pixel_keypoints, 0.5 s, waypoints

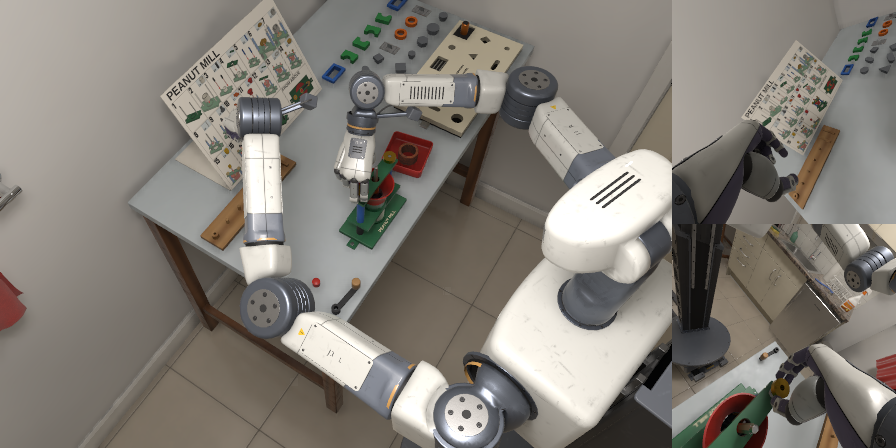R 57 -76 1309, 3 52 85, -22 83 -51, 23, tips 15 29 124, 24 66 125, 7 67 125, -10 43 56, -22 42 51. L -160 -162 1242, 2 53 85, 44 76 -48, 15, tips 15 -25 125, 15 -68 125, 6 -43 74, -10 -40 66, -21 -40 59. Base. Camera 1268, -2 -53 -85

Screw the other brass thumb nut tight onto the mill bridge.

R525398505526440502523455508t501515496i499492498m500492497r500500500l500500500 L414321500426392499419371501t500500500i499500500m500500500r500500500l500500500 B500500500
